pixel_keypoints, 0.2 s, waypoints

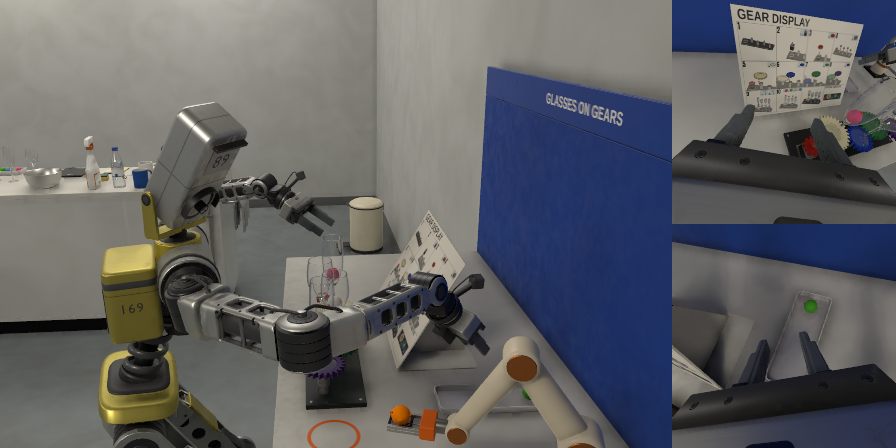R 287 248 1251, 56 60 57, 55 25 -80, 42. L -33 7 1682, 82 55 -13, -34 30 -89, 79. Base. Camera 769, -2 -95 -31

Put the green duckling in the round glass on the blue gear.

R633653504645687504669706505 L453467500481510500494494500 B500500500
